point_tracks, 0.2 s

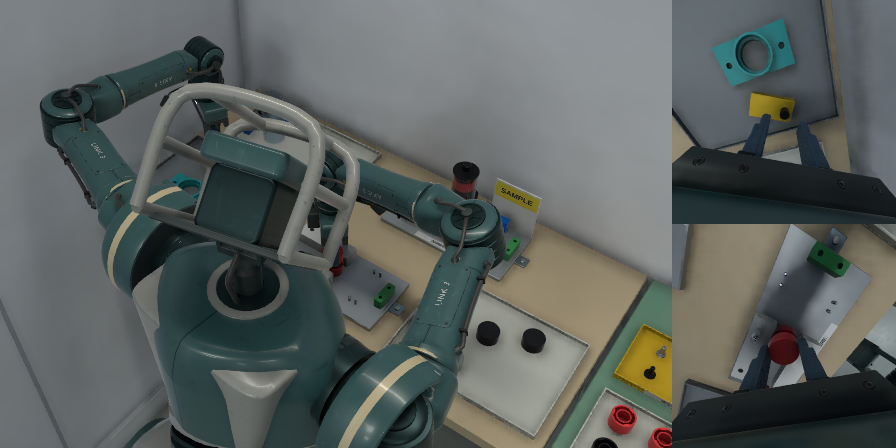R -6 49 1514, 0 70 72, 6 72 -69, 38. L -256 -174 1705, -2 69 73, -39 -68 62, 38. Base. Camera 1192, 1 -69 -72
0: (332.0, 203.2, 1.428)
1: (330.9, 238.1, 1.534)
2: (332.8, 261.5, 1.494)
10: (206.5, 92.8, 1.617)
11: (207.5, 130.7, 1.723)
12: (215.9, 147.8, 1.687)
base: (0.000, 0.000, 0.000)

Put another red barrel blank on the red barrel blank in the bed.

0: (331.9, 206.0, 1.430)
1: (330.8, 242.1, 1.534)
2: (332.4, 262.0, 1.500)
